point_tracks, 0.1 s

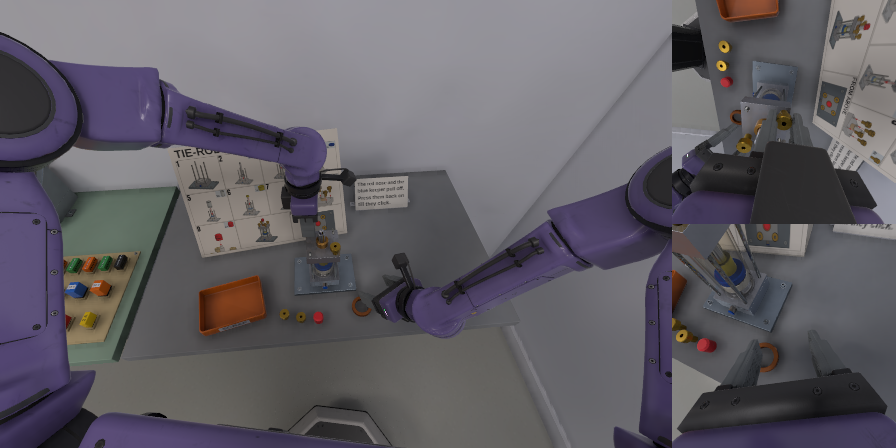R 97 157 679, -39 1 92, 82 -45 35, 65. L -61 6 640, 0 62 78, -3 -78 62, 22. Base. Head 6 51. Camera 684, 0 -62 -78
0: (406.3, 299.8, 0.569)
1: (361.5, 297.7, 0.664)
2: (388.6, 278.8, 0.694)
10: (303.4, 187.7, 0.546)
11: (308.3, 218.6, 0.653)
12: (307.7, 233.1, 0.627)
base: (0.000, 0.000, 0.000)
head: (0.102, 0.898)

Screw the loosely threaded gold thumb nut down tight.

0: (406.3, 300.0, 0.568)
1: (361.4, 297.8, 0.663)
2: (388.6, 278.9, 0.694)
10: (303.4, 188.1, 0.546)
11: (308.9, 222.6, 0.646)
12: (307.1, 229.5, 0.633)
